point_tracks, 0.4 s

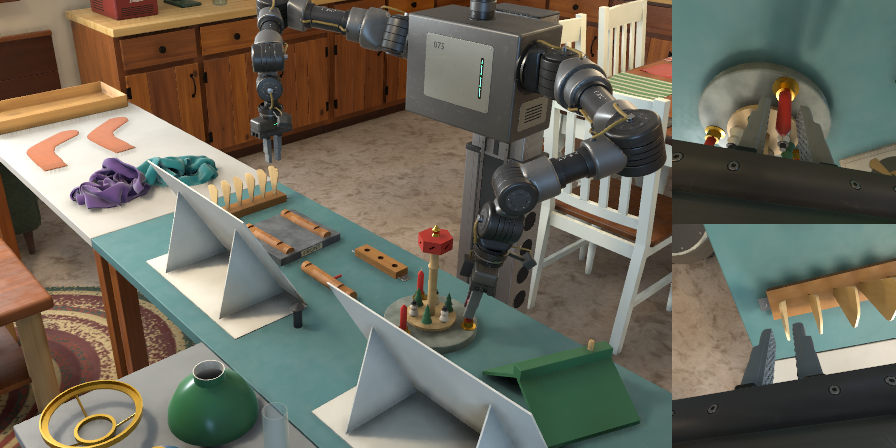R -179 -191 2046, 1 89 46, -77 30 -56, 20. L 279 174 1495, -20 85 49, -18 45 -87, 28. Base. Camera 912, -1 -89 -46
0: (270.1, 115.9, 1.991)
1: (277.9, 154.4, 2.058)
2: (266.5, 157.8, 2.035)
10: (486.4, 258.9, 1.437)
11: (468.6, 312.9, 1.474)
12: (469.0, 300.1, 1.516)
base: (0.000, 0.000, 0.000)

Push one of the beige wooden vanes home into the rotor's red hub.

0: (269.8, 114.3, 1.989)
1: (277.7, 152.8, 2.055)
2: (266.2, 156.3, 2.033)
10: (487.7, 255.2, 1.433)
11: (469.8, 309.4, 1.470)
12: (470.2, 296.7, 1.512)
